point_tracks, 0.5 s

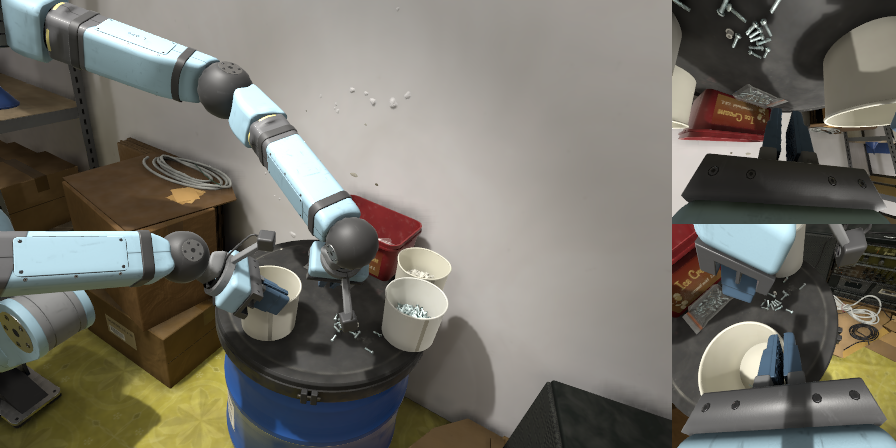R -100 129 715, 73 46 50, 23 52 -82, 5. L -14 95 777, -22 39 90, -98 -13 -18, 10. Camera 1081, 10 -85 -51
0: (213.0, 270.5, 0.655)
1: (274.8, 294.6, 0.725)
2: (276.6, 304.5, 0.704)
10: (342.8, 254.0, 0.670)
11: (319.4, 274.3, 0.775)
12: (335.6, 276.1, 0.780)

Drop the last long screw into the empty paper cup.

0: (213.0, 270.6, 0.655)
1: (274.8, 294.4, 0.725)
2: (276.6, 304.8, 0.704)
10: (341.6, 274.6, 0.689)
11: (338.5, 287.3, 0.803)
12: (354.1, 290.9, 0.799)
